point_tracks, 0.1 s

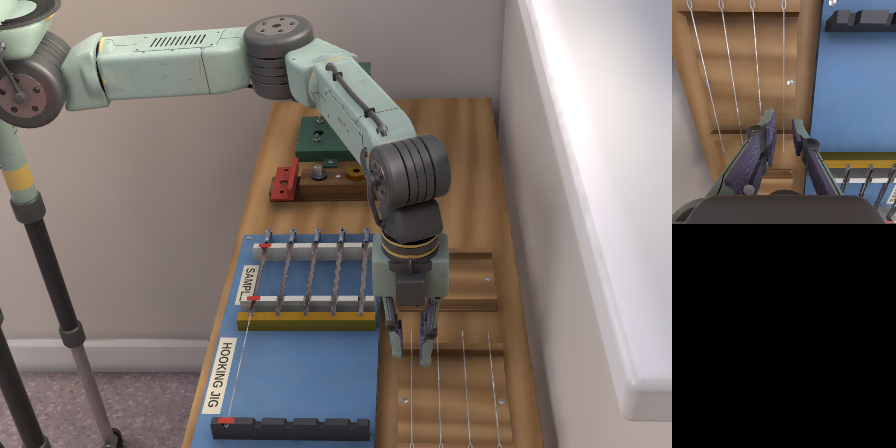R 91 143 1064, 6 80 59, -100 0 9, 20. Camera 785, -6 -81 -59
0: (409.5, 264.2, 0.993)
1: (427.1, 341.9, 1.062)
2: (393.7, 341.6, 1.066)

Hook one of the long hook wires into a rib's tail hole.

0: (409.2, 267.3, 0.996)
1: (427.2, 344.8, 1.064)
2: (393.9, 344.7, 1.068)
